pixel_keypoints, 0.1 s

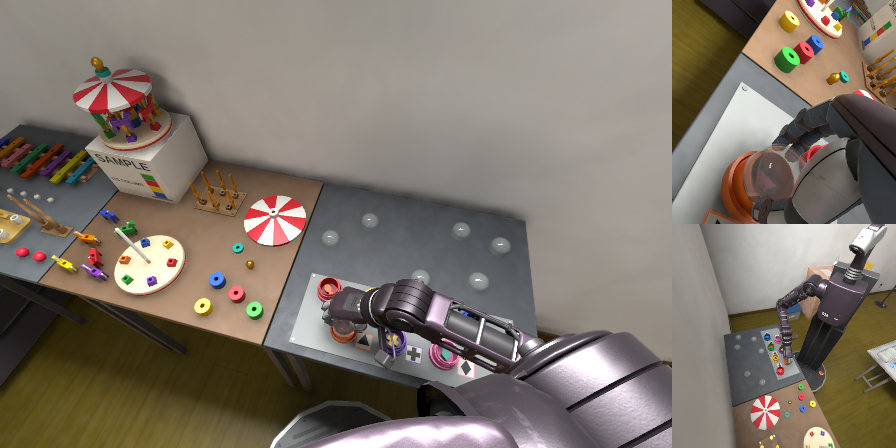R 17 200 635, 0 58 82, -91 -34 24, 40, tips 11 14 104, 20 65 105, 5 66 105, -9 36 47, -18 35 43. Base. Head -20 54. Camera 679, 0 -58 -81

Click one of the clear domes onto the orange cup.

R509615508518656510498642504t505536488i498482496m500482495r500499500l500500500 B500500500 E501500
